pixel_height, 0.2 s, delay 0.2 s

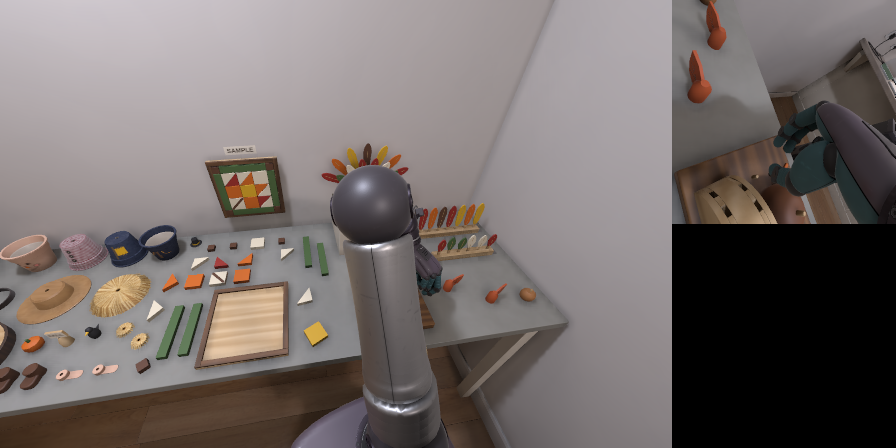R 237 583 425, -6 99 -14, 75 -4 -66, 20, tips 15 29 124, 23 64 125, 6 65 125, -10 40 66, -21 39 59. Base. Head -20 40. Camera 681, 0 64 77, 100 0 0

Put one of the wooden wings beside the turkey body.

R420276092493535498501t500500500i500500500m500500500r500500500l500500500 B500500500 E501500
